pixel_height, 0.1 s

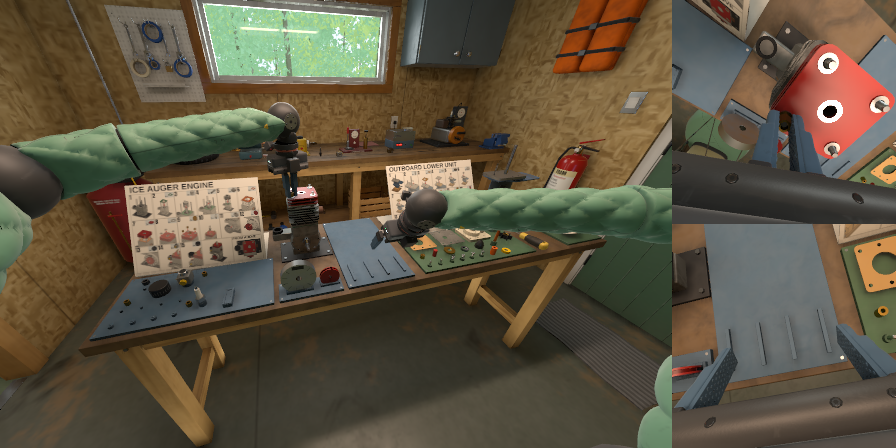R 169 392 561, -14 82 56, 97 0 25, 106. L -141 271 662, 0 100 0, 80 0 60, 12. Base. Camera 517, 0 50 86, 100 0 0

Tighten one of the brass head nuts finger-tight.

R390241126 L290192245500556500494 B500500500
